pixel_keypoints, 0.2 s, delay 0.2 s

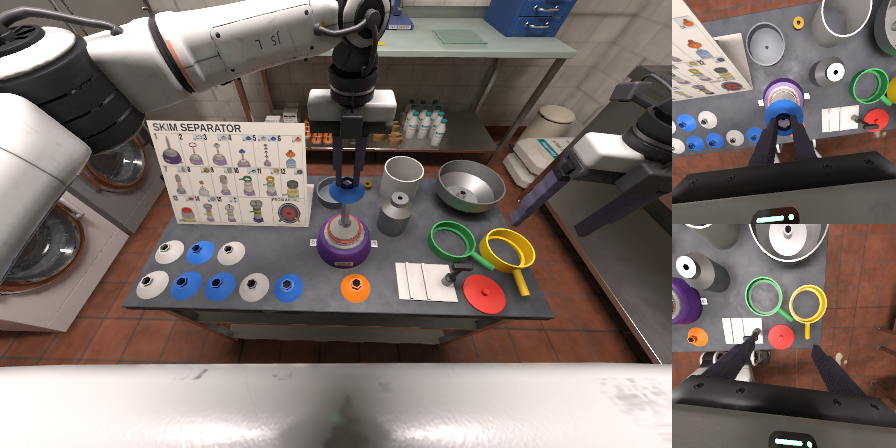R 399 -2 418, 0 58 81, 98 16 -12, 104. L 24 -93 465, 0 58 81, 100 2 -2, 25. Base. Camera 588, 0 -58 -81

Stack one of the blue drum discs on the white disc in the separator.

R776424500 L511388600518455580501454580
